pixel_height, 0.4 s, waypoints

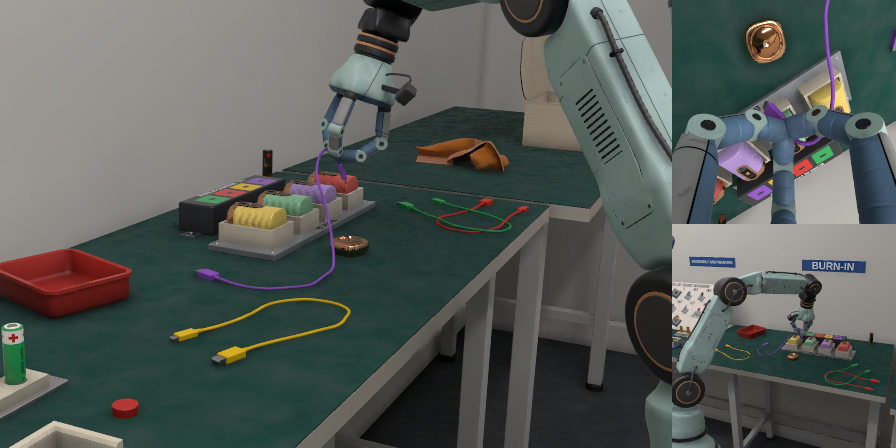R 13 257 1318, -28 95 -13, -95 -30 -11, 0, tips 0 -5 132, 8 4 134, -8 4 133. Base. Camera 381, 1 26 97, 100 -3 0

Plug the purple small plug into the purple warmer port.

R330148132499530517524t500519482i472485469m527485470 B500500500
